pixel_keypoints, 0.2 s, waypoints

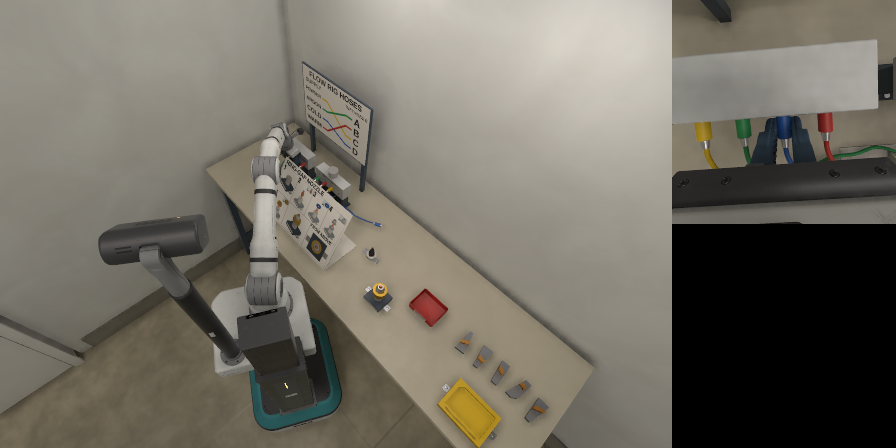R -197 -314 1731, 22 39 90, 66 62 -43, 14. Base. Camera 2195, 1 -57 -82

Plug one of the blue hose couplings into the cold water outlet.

R453380502460399500462403504 B500500500
